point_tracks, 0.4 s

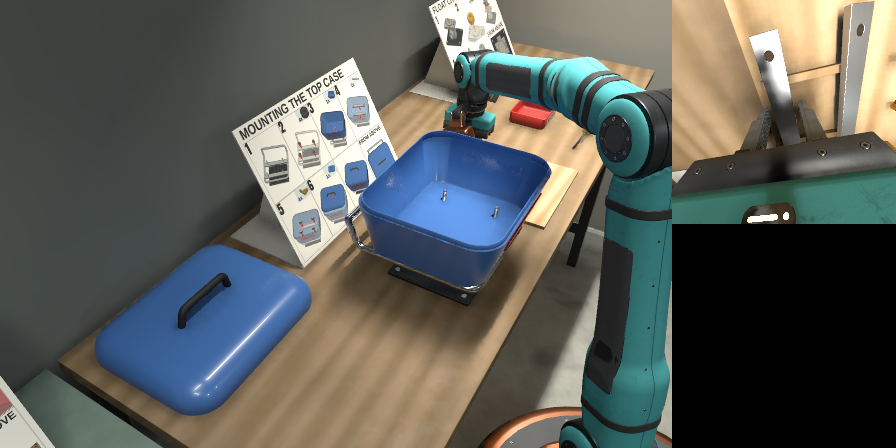R 316 -166 1490, 0 80 60, 84 32 -43, 39. Camera 786, 0 -80 -60
0: (469.6, 111.0, 1.418)
1: (452.1, 152.3, 1.503)
2: (474.7, 158.8, 1.477)

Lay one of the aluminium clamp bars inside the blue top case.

0: (469.8, 111.2, 1.418)
1: (456.2, 153.4, 1.498)
2: (470.8, 157.7, 1.482)
